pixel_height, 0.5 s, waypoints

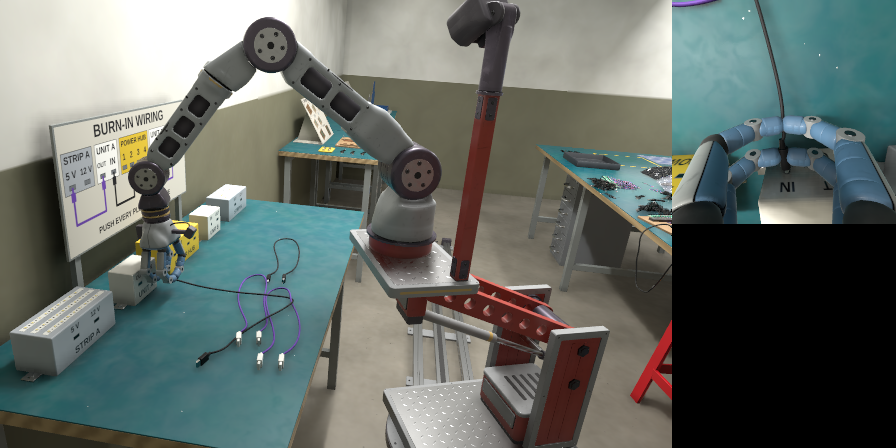R -362 534 1031, 10 99 -1, -19 1 -98, 0, tips 18 -7 132, 18 6 133, -18 10 129, -18 -11 130. Base. Camera 570, 2 34 94, 100 -6 0

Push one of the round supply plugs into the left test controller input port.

R166280035500500500500t500520483i500470474m500476482r500525481 B500500500
